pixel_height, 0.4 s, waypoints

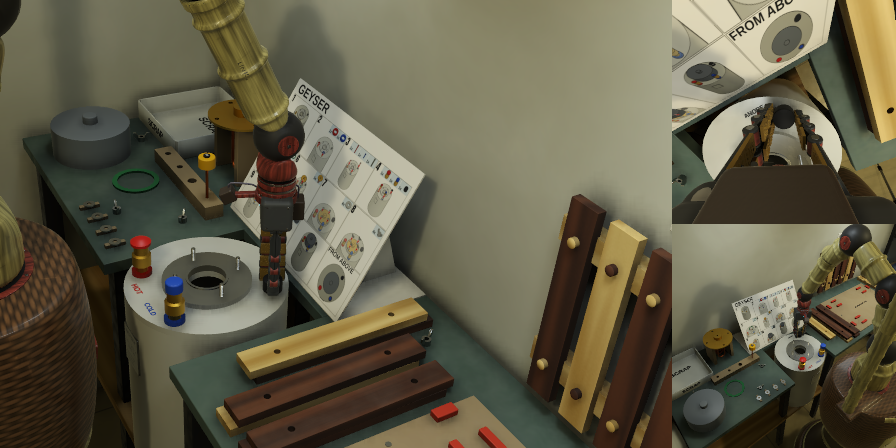R -45 935 1286, 0 100 -1, 10 -1 -100, 32. Base. Camera 986, 4 54 84, 100 -7 0

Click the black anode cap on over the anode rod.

R272278047500500500491 B500500500
